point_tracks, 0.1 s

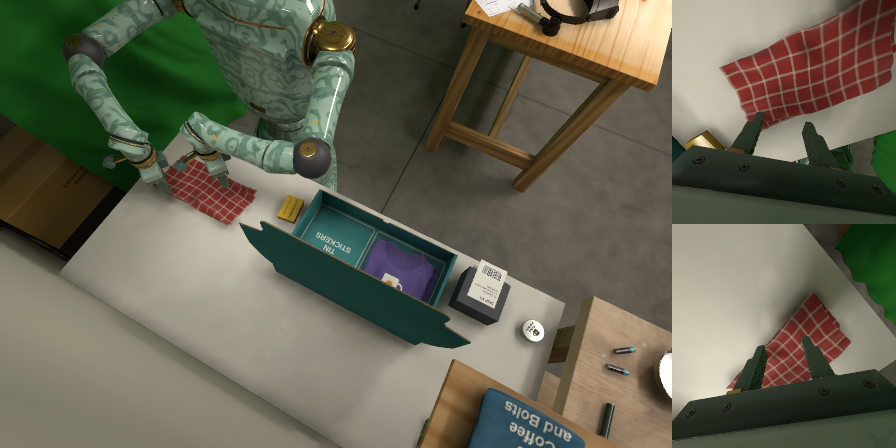R -502 -124 1115, -2 38 92, -43 -83 34, 49. L -337 -144 1125, -3 39 92, -44 -83 34, 54. Base. Camera 1864, 2 -39 -92
0: (143.8, 158.1, 1.004)
1: (165.6, 189.9, 1.103)
2: (158.9, 171.1, 1.126)
10: (209.1, 150.9, 1.015)
11: (215.8, 164.2, 1.138)
12: (224.5, 184.0, 1.113)
base: (0.000, 0.000, 0.000)

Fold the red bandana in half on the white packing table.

0: (141.0, 156.5, 1.006)
1: (161.0, 188.8, 1.105)
2: (157.4, 169.0, 1.129)
10: (210.3, 155.8, 1.009)
11: (218.8, 168.3, 1.133)
12: (224.2, 189.3, 1.106)
